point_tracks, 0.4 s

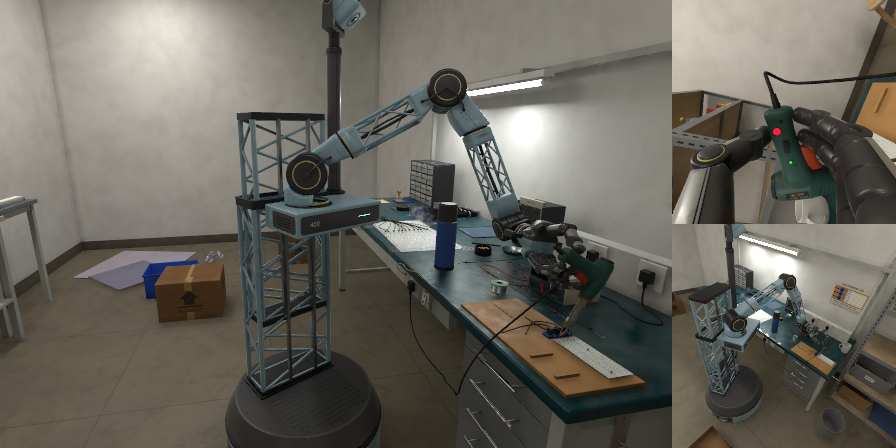R 572 83 924, 11 28 -95, -20 94 26, 32, tips 0 -27 175, 30 19 178, 0 29 177, -30 63 179. Base. Camera 548, 0 -97 -25
0: (540.6, 241.2, 1.038)
1: (575.2, 247.4, 0.917)
2: (567.4, 267.4, 0.930)
3: (0.000, -0.027, 0.175)
4: (0.030, 0.019, 0.178)
5: (0.000, 0.029, 0.177)
6: (-0.030, 0.063, 0.179)
base: (0.000, 0.000, 0.000)

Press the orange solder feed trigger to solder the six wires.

0: (540.5, 241.0, 1.038)
1: (574.1, 250.0, 0.919)
2: (568.5, 264.5, 0.928)
3: (0.000, -0.003, 0.166)
4: (0.030, 0.000, 0.169)
5: (0.000, 0.008, 0.170)
6: (-0.030, 0.062, 0.179)
